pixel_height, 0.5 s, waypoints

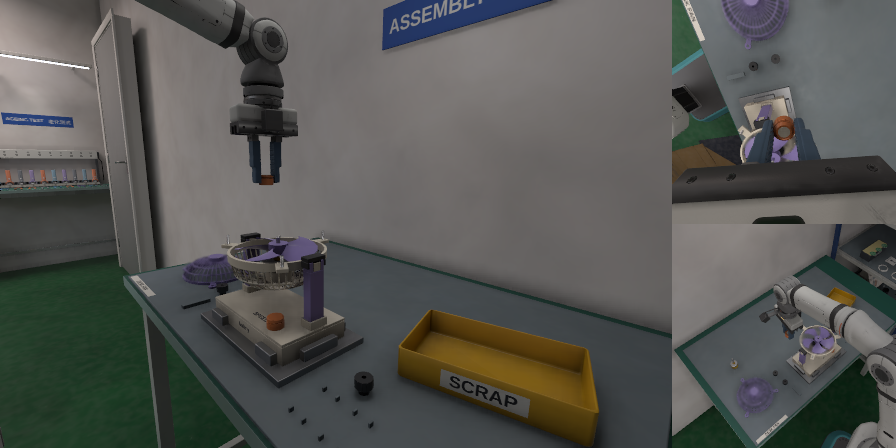R -129 32 616, 0 100 -1, 83 1 56, 24. Base. Camera 275, 0 19 98, 100 -1 0

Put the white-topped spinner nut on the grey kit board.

R263231121501607499491
